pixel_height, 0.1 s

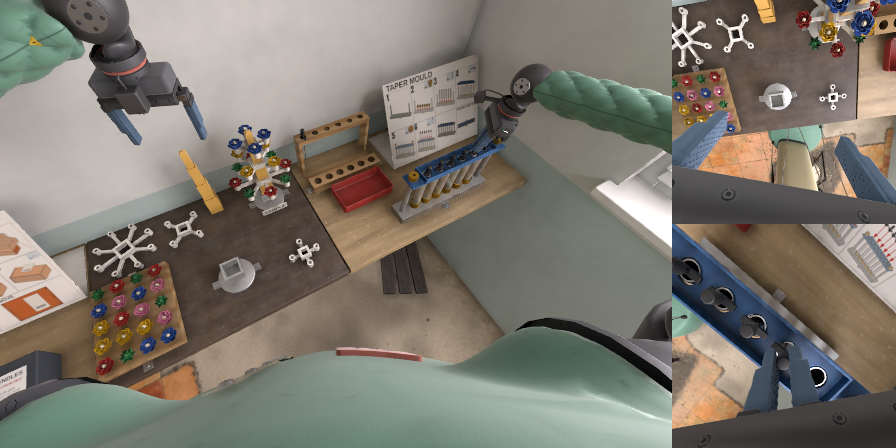R 431 622 660, -21 98 3, 15 0 99, 12. L -312 370 422, 0 100 0, 99 0 12, 110. Base. Camera 841, 0 85 52, 100 0 0

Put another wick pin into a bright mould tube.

R476146214500500500488 L168133471
